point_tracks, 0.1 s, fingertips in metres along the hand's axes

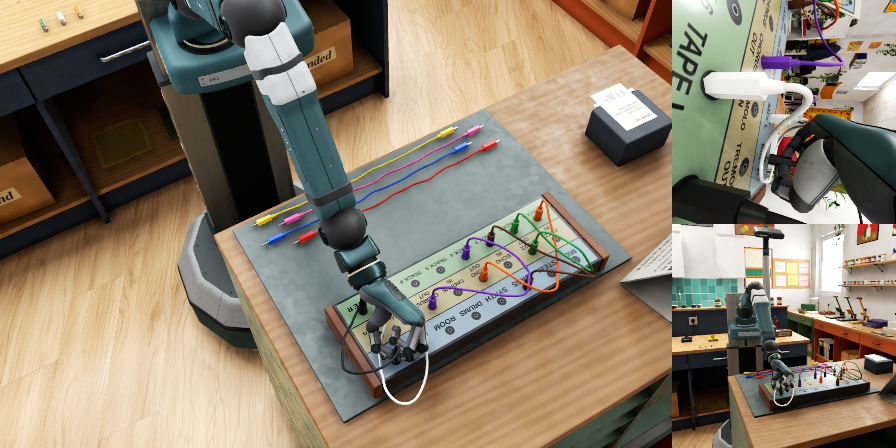R 96 226 1143, -13 98 13, 93 16 -33, 0, tips 15 36 106, 19 57 108, 7 45 62. Base. Camera 1147, -7 -58 -81
0: (403.7, 290.1, 1.128)
1: (387.6, 360.1, 1.147)
2: (399.5, 362.9, 1.140)
3 thumb: (0.015, 0.036, 0.106)
4 index: (0.019, 0.057, 0.108)
5 middle: (0.007, 0.045, 0.062)
base: (0.000, 0.000, 0.000)

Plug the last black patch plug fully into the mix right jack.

0: (403.8, 290.1, 1.131)
1: (387.9, 360.0, 1.150)
2: (399.6, 362.7, 1.143)
3 thumb: (0.018, 0.046, 0.101)
4 index: (0.020, 0.046, 0.102)
